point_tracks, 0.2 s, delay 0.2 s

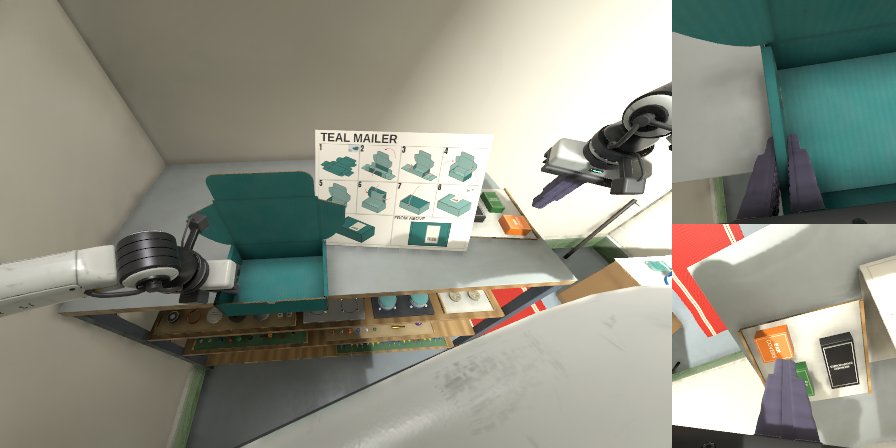R 486 -53 533, 16 39 91, -88 -35 31, 0. L -249 153 529, -2 41 91, 100 -4 4, 9. Base. Head -20 49. Camera 1321, 0 -66 -75
0: (581.5, 170.0, 0.424)
1: (544.3, 201.9, 0.530)
2: (534.5, 199.2, 0.536)
10: (203.4, 278.3, 0.420)
11: (235.9, 287.6, 0.530)
12: (223.3, 288.3, 0.529)
base: (0.000, 0.000, 0.000)
head: (-0.352, 0.850)

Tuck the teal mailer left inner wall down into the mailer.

0: (579.3, 165.6, 0.449)
1: (551.5, 208.2, 0.539)
2: (525.5, 194.6, 0.564)
10: (181.2, 277.5, 0.419)
11: (215.8, 287.0, 0.529)
12: (207.1, 287.7, 0.528)
base: (0.000, 0.000, 0.001)
